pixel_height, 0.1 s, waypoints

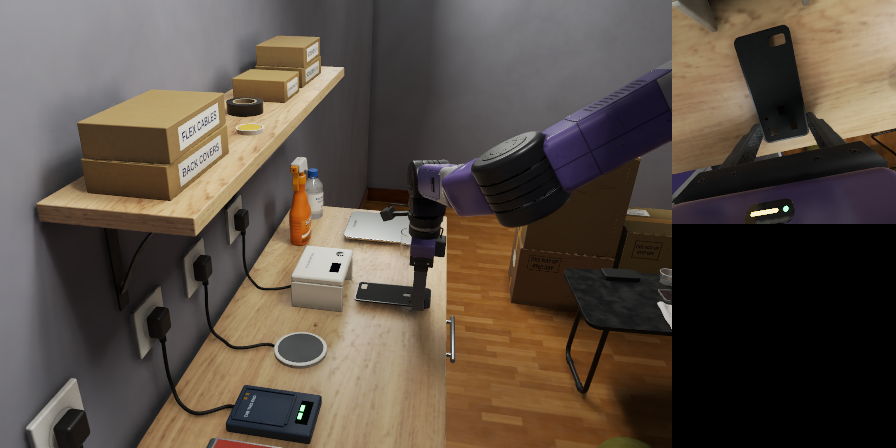R 185 639 1000, 0 100 0, 19 0 98, 75. Camera 665, 1 43 90, 100 -1 0

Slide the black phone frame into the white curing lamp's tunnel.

R416292026500500500497
